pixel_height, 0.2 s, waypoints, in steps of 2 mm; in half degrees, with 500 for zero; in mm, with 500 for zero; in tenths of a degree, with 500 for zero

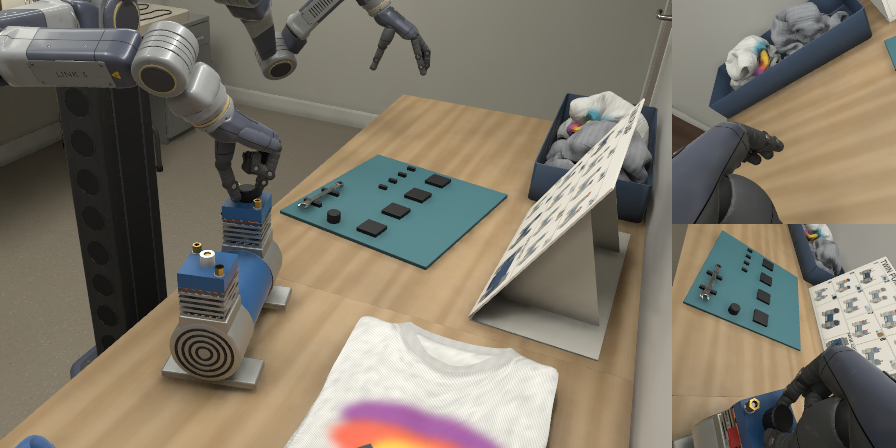R -106 437 875, 1 100 0, 81 0 58, 10, tips 16 29 124, 15 62 125, 7 45 62, -10 43 56, -22 42 51. L 170 451 1584, 0 100 0, -99 0 15, 96, tips 15 12 123, 21 -106 124, 4 -106 125, -13 -107 122, -28 -104 102. Base. Camera 1425, 2 49 87, 100 -5 0

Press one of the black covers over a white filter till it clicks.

R246199486500500501490t504531487i506470486m500500500r500499500l501499500 L398067487501501500500 B500500500
